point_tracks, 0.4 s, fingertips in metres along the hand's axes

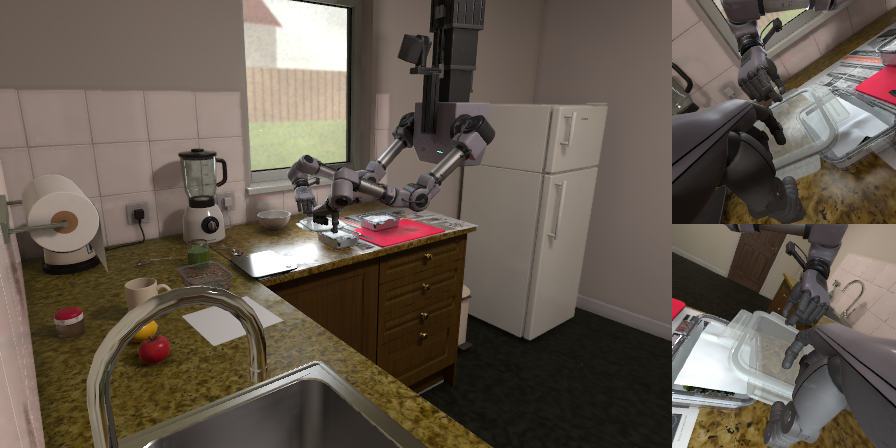R -98 -24 1824, 15 98 10, 23 6 -97, 25, tips 16 19 109, 23 74 109, 5 43 75, -11 40 66, -27 38 59. L -29 20 1670, -2 87 49, 54 42 -73, 25, tips 16 -19 108, 23 -74 109, 5 -44 74, -11 -40 66, -27 -38 60. Base. Camera 570, 0 -96 -27
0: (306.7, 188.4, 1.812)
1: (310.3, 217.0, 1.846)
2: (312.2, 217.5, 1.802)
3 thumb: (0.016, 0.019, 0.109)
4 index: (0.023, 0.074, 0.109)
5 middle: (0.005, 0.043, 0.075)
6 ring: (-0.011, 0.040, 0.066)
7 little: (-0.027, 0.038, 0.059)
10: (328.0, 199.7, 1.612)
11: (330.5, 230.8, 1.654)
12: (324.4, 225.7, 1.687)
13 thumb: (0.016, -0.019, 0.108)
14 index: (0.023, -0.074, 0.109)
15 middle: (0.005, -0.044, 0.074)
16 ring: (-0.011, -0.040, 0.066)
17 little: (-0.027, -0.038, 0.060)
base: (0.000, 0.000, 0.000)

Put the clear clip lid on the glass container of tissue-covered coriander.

0: (306.9, 188.5, 1.811)
1: (310.8, 217.3, 1.837)
2: (312.1, 217.6, 1.808)
3 thumb: (0.016, 0.026, 0.107)
4 index: (0.024, 0.074, 0.110)
10: (327.8, 199.8, 1.613)
11: (329.4, 230.1, 1.661)
12: (325.3, 226.7, 1.683)
13 thumb: (0.016, -0.025, 0.107)
14 index: (0.023, -0.073, 0.109)
16 ring: (-0.011, -0.039, 0.066)
base: (-0.012, -0.050, 0.084)
